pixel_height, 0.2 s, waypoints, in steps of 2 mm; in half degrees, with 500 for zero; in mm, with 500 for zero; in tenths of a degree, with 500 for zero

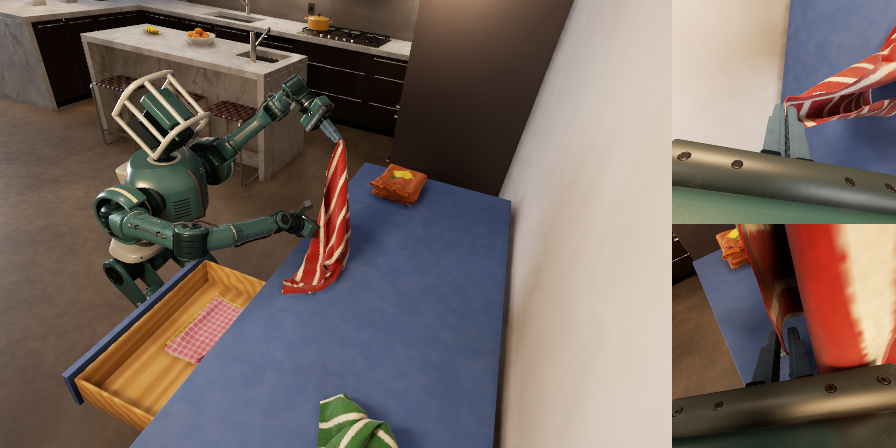R 32 820 1156, 69 41 60, 66 0 -76, 11. L 49 492 1164, 69 54 -49, -44 84 31, 2. Base. Camera 1761, 6 57 82, 100 -10 0

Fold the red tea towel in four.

R322224471500500500497 L336137635500500500498 B500500500
